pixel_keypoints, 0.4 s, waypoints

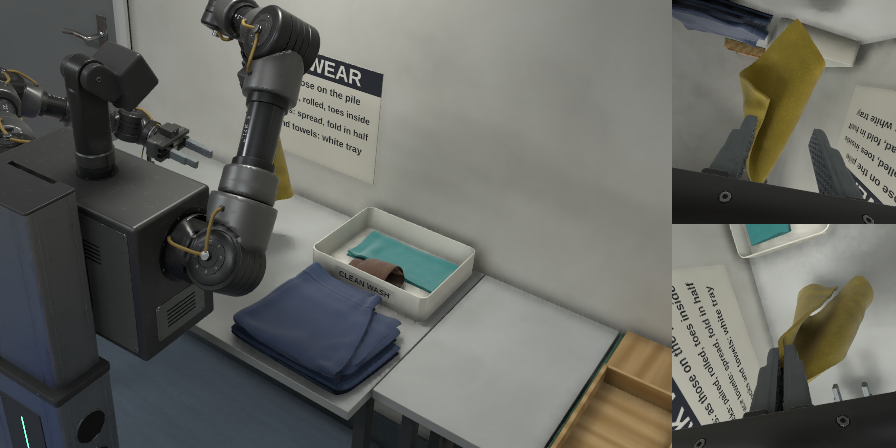R -136 -265 1717, 17 63 76, -57 69 -45, 3. L -327 -160 1893, 88 42 -25, 44 -46 77, 50. Base. Camera 1847, 5 -84 -54

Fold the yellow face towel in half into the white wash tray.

R424255500440315499435323501 L324371500 B500500500
